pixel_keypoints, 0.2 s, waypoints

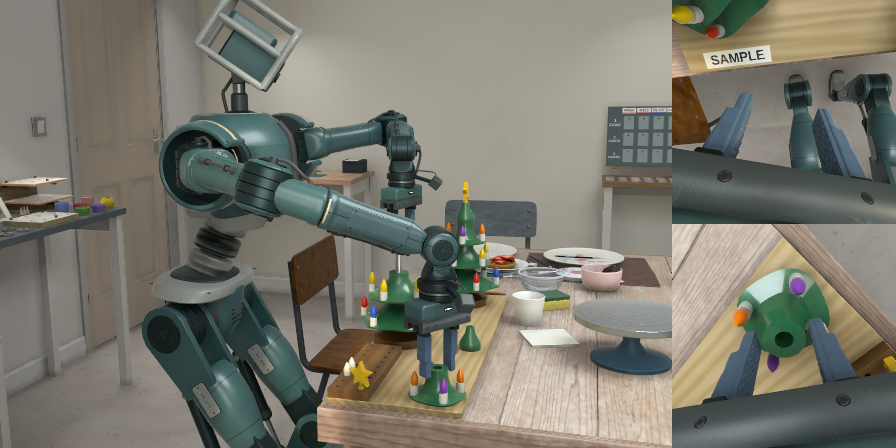R 172 242 1296, 2 98 17, -80 12 -58, 45. L 156 30 1811, 1 98 18, -62 15 -77, 55. Base. Camera 535, -2 -98 -18

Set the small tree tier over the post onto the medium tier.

R600609500613704500586717500 L564443500
